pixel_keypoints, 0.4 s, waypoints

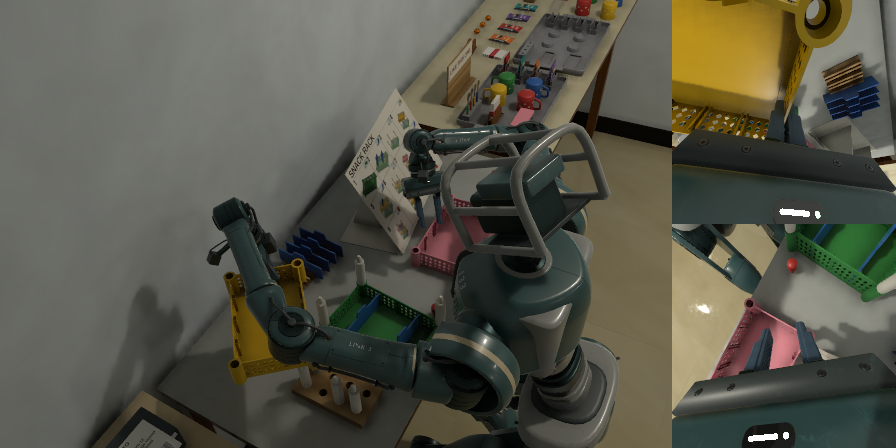R 244 -8 1583, 19 96 22, -98 21 -6, 34. L -144 115 1411, 35 64 69, -17 -68 71, 3. Base. Camera 1291, -10 -71 -70

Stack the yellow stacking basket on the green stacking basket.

R586426500 L443504485462548487465554491 B500500500
